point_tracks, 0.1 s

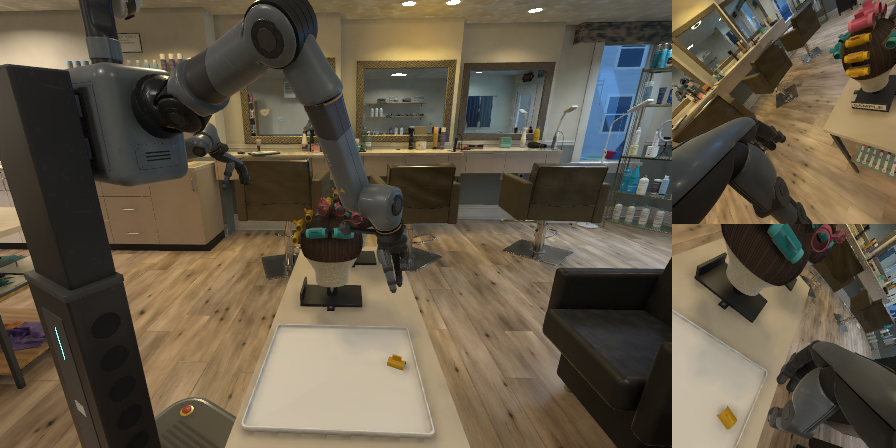R 138 142 774, 17 99 3, 26 -8 96, 32, tips 17 23 123, 26 71 124, 6 71 124, -13 40 67. L -392 -156 1279, 1 95 30, -51 26 -82, 96, tips 17 13 122, 29 -106 123, 6 -107 125, -18 -107 121. Base. Camera 568, -1 -95 -30
0: (384.4, 232.8, 0.770)
1: (391.6, 285.0, 0.749)
2: (393.4, 279.5, 0.800)
3: (0.017, 0.023, 0.123)
4: (0.026, 0.071, 0.124)
5: (0.006, 0.071, 0.124)
6: (-0.013, 0.040, 0.067)
10: (232.7, 152.6, 1.242)
11: (224.2, 186.1, 1.231)
12: (246.6, 181.3, 1.326)
13: (0.017, 0.013, 0.122)
14: (0.029, -0.106, 0.123)
15: (0.006, -0.107, 0.125)
16: (-0.018, -0.107, 0.121)
base: (0.000, 0.000, 0.000)

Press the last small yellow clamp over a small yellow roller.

0: (384.4, 238.8, 0.765)
1: (391.9, 291.4, 0.748)
2: (393.9, 284.8, 0.797)
3: (0.017, 0.023, 0.124)
4: (0.025, 0.071, 0.124)
5: (0.006, 0.071, 0.125)
6: (-0.013, 0.040, 0.066)
10: (232.6, 152.7, 1.243)
11: (224.1, 186.1, 1.231)
12: (246.5, 181.3, 1.326)
